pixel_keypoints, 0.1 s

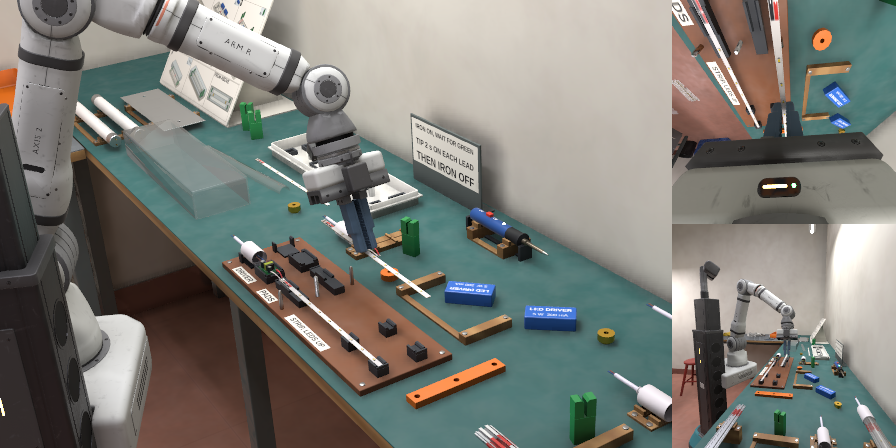R 41 26 1449, 28 95 10, 86 -30 41, 6. Base. Camera 761, -8 -90 -43

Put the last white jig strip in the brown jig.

R495445497513568498524562496 B500500500
